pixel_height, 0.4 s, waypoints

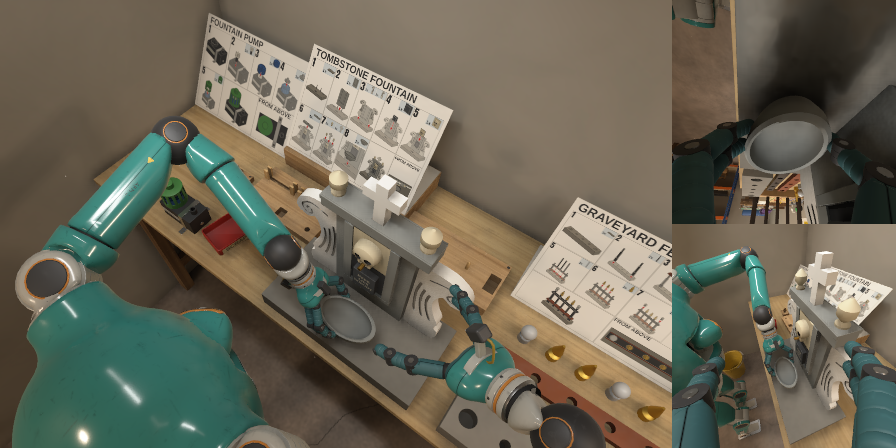R 128 635 241, -50 47 73, 82 0 57, 126, tips 0 -75 145, 12 74 147, -12 74 147. L 0 973 394, 45 87 -19, 42 -2 91, 77, tips 0 51 145, 12 -39 146, -12 -47 146. Base. Camera 1063, 0 83 55, 100 0 0

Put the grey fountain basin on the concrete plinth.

R421323428499499500500t500500500i500499499m500500500 L335313090500500500512t500507500i500490500m500493500 B499500500
